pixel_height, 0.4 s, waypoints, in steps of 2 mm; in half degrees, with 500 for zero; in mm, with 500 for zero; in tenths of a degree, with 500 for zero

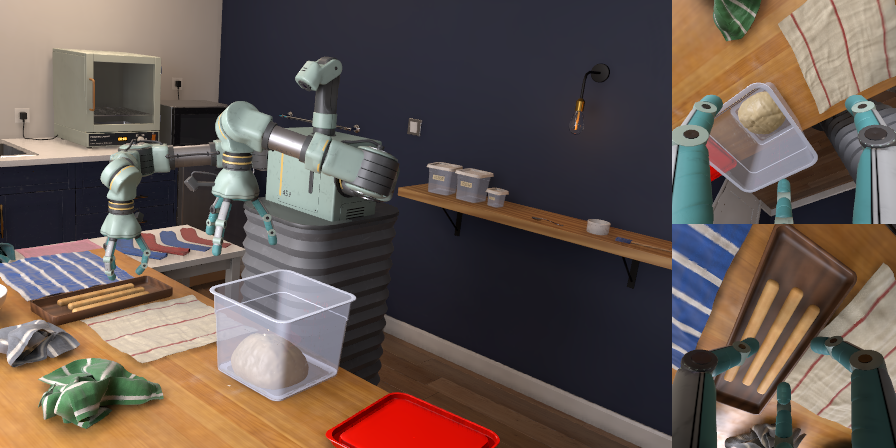R -491 590 1625, 0 100 0, 74 0 -67, 67, tips 0 -40 147, 37 21 147, -36 21 147. L -178 406 1358, 0 100 0, -71 0 70, 142, tips 0 82 147, 71 -41 147, -71 -41 147. Base. Camera 1579, 2 25 97, 100 -9 0

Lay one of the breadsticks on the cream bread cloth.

R113276485500499500486t500508500i494496500m506497500 L233238587500500500500 B500500500
